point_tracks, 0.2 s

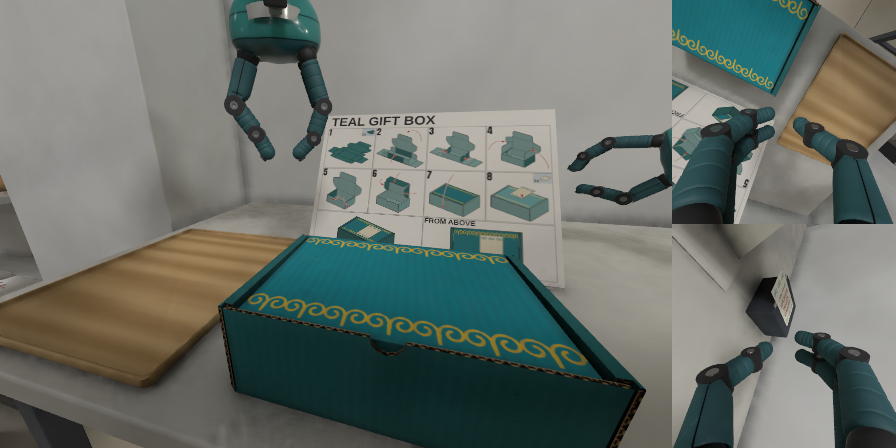R 449 -86 449, -52 12 85, -20 -98 1, 24, tips 0 -21 145, 12 20 146, -12 20 146. L -61 -90 286, 0 95 30, -99 5 -15, 19, tips 0 19 146, 12 -18 146, -12 -18 146. Base. Head 5 18. Camera 193, 0 -95 -30
0: (700.7, 151.4, 0.347)
1: (586.2, 187.5, 0.448)
2: (580.9, 163.8, 0.449)
3: (0.000, -0.021, 0.145)
4: (0.012, 0.020, 0.146)
5: (-0.012, 0.020, 0.146)
10: (274.7, 20.0, 0.250)
11: (264.9, 145.0, 0.283)
12: (299.7, 144.9, 0.289)
13: (0.000, 0.019, 0.146)
14: (0.012, -0.018, 0.146)
15: (-0.012, -0.018, 0.146)
base: (0.000, 0.000, 0.000)
head: (0.091, 0.308)

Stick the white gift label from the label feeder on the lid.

0: (664.7, 186.5, 0.375)
1: (560.8, 201.9, 0.479)
2: (561.3, 178.7, 0.472)
10: (274.9, 20.2, 0.250)
11: (264.9, 145.1, 0.283)
12: (300.0, 145.0, 0.289)
15: (-0.012, -0.018, 0.147)
